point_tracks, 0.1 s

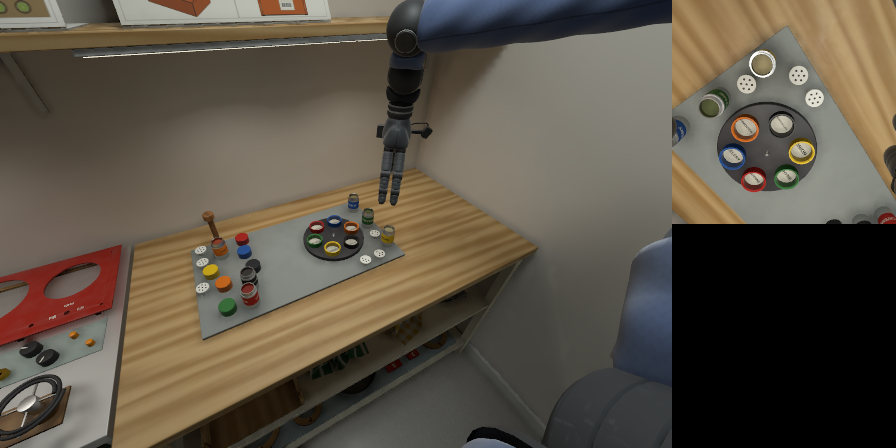R 151 -125 751, -1 78 63, -18 61 -77, 152, tips 0 -92 177, 15 90 178, -15 90 178. Base. Camera 1533, 0 -77 -64
0: (394.7, 137.8, 0.676)
1: (389.0, 165.7, 0.818)
2: (387.2, 195.3, 0.685)
3: (0.000, -0.092, 0.177)
4: (0.015, 0.090, 0.178)
5: (-0.015, 0.090, 0.178)
base: (0.000, 0.000, 0.000)

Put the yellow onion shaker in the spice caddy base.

0: (396.5, 136.9, 0.677)
1: (391.2, 164.5, 0.819)
2: (388.7, 194.3, 0.688)
